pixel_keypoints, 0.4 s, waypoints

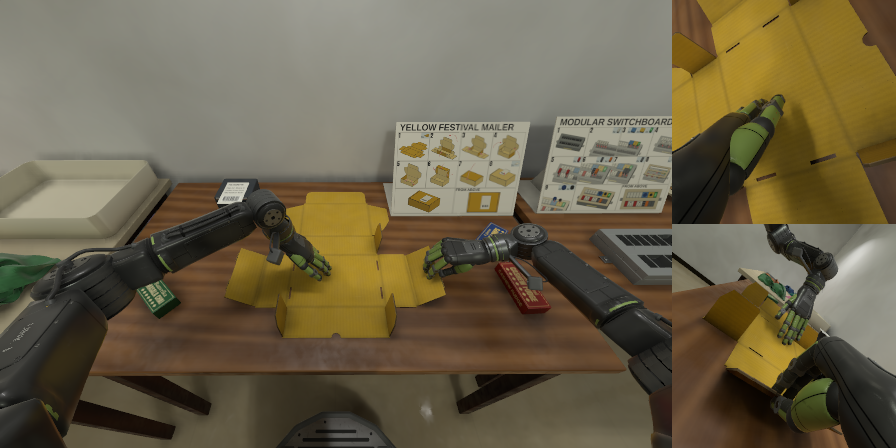R 249 131 638, -48 60 64, -88 -36 -32, 0, tips 15 40 123, 21 53 125, 2 54 126, -12 53 121, -28 50 109. L -119 131 650, -38 71 59, -89 -12 -43, 30, tips 55 -104 74, 27 -143 97, 4 -154 101, -17 -142 101, -40 -121 88. Base. Head 0 45. Camera 585, 0 -71 -71

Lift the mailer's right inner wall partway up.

R632535498597575499592572499t505537478i498478489m503484491r501494497l500501500 L469530509446574506461575502t501500500i500500500m498507508r499497496l500501501 B500500500
